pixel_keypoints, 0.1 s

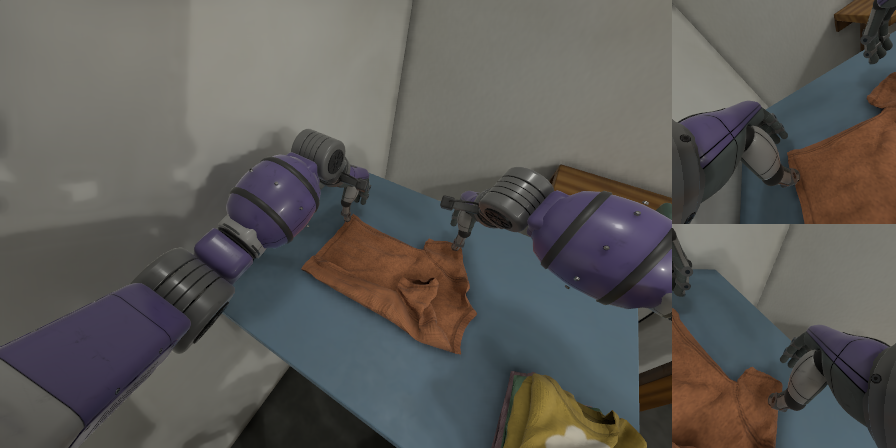R 256 19 626, -5 67 74, 30 -70 65, 52, tips 15 13 124, 21 80 126, 4 80 125, -13 81 121. L 43 -38 683, 3 70 71, -50 63 -60, 52, tips 15 -13 124, 21 -81 125, 4 -81 125, -12 -81 122. Base. Head 8 48. Camera 545, 0 -67 -74

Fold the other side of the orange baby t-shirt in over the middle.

R643448527620527524621495518t500500500i500500500m500500500r500500500 L521408520512489513527460519t500500500i500500500m500501500r500500500 B500500500
